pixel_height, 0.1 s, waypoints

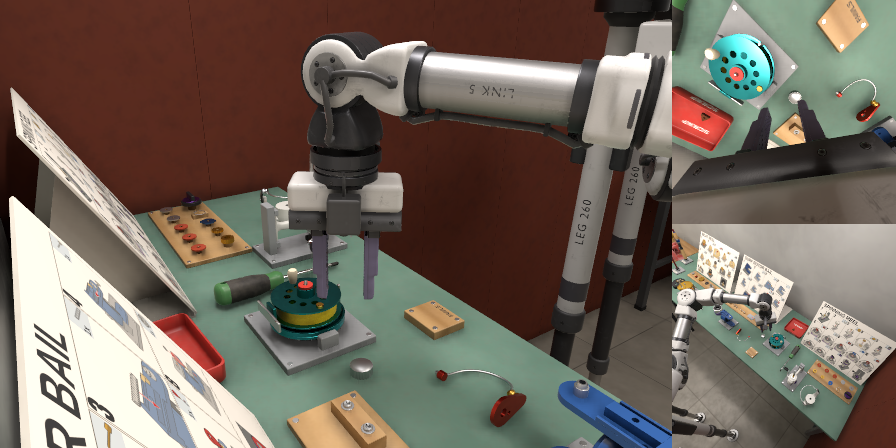R 5 277 496, -1 100 -1, 100 1 -7, 38. Base. Camera 377, -1 38 92, 100 2 0

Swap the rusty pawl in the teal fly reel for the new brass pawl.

R359318069500473499500 B500499500
